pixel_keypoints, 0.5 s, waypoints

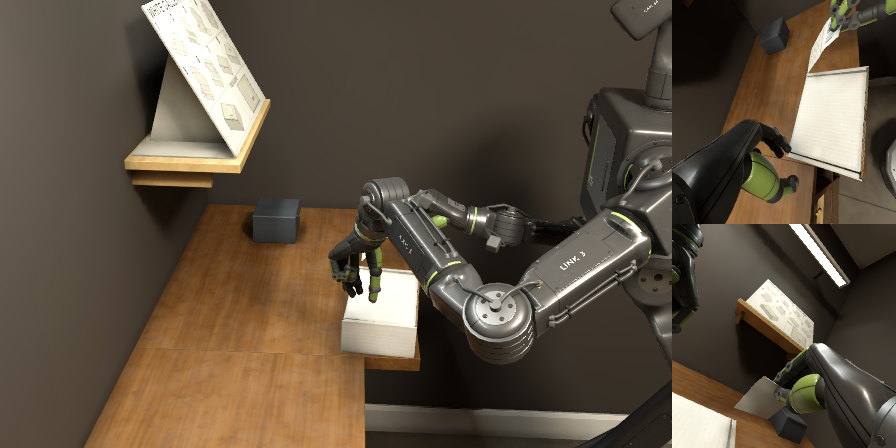R 138 -1 1491, -87 38 32, -46 -85 -26, 0, tips 15 41 124, 24 50 126, 6 53 124, -10 43 56, -22 42 51. L 51 125 1296, 10 96 26, 59 15 -79, 33, tips 15 -23 124, 24 -71 125, 7 -71 125, -10 -40 66, -21 -39 59. Base. Camera 1593, 3 -91 -42

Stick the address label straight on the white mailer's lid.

R616504435564545437559532438t503511496i498492497m499496498r500500500l501499501 L521508499537607497517596501t500500500m500500500r500500500l500500500 B500500500
